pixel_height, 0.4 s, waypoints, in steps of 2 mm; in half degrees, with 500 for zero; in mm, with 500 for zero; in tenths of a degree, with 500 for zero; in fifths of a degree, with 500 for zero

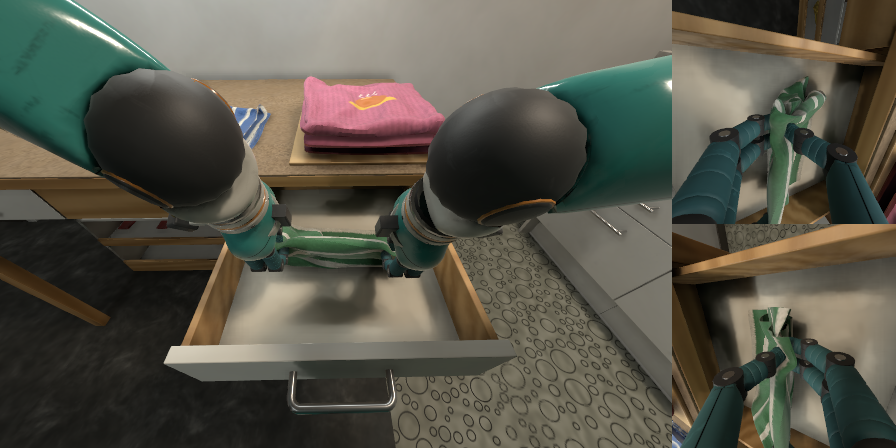R 90 279 216, 0 91 43, 3 43 -90, 0, tips 0 -6 145, 12 8 147, -12 7 147. L -93 272 224, -1 90 43, -2 -43 90, 0, tips 0 7 144, 12 -10 147, -12 -10 146. Base. Head 0 46. Camera 1044, 0 72 70, 100 0 0

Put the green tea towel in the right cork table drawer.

R393266372497500500500t500522487i500481491m500480490 L276261375497500500499t500479488i500517492m500517492 B500500500
